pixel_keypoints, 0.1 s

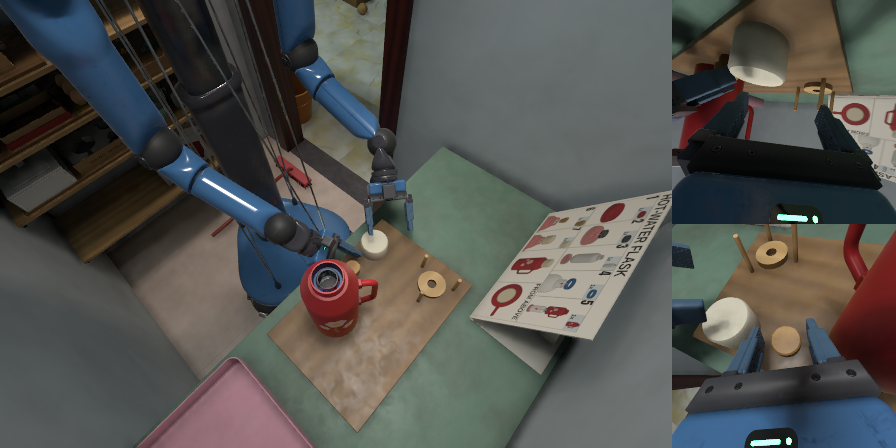R 45 111 872, 80 45 40, -24 85 -47, 60. L 144 11 871, 11 99 8, 99 -11 0, 94. Base. Camera 867, -6 -50 -86

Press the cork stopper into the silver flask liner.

R479532500517551490515570511 L548437500 B500500500
